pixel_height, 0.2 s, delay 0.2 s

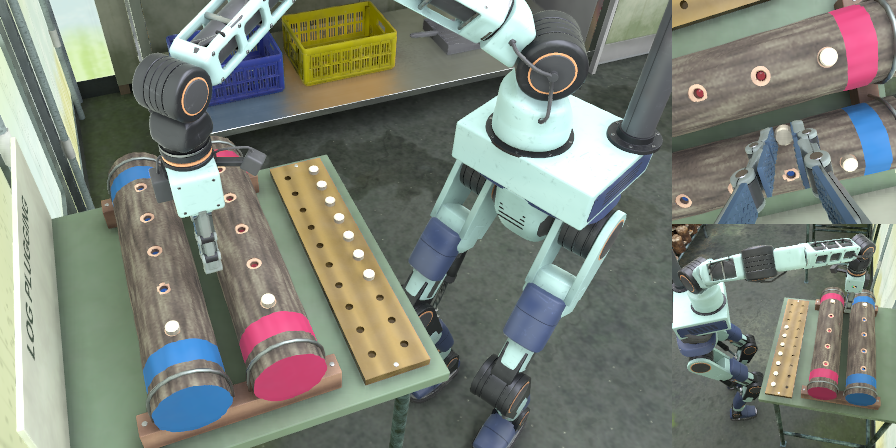R -185 694 629, 1 100 0, 34 0 -94, 18. Base. Camera 887, 0 71 70, 100 0 0

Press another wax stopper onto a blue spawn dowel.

R160267179500500502482 B500500500
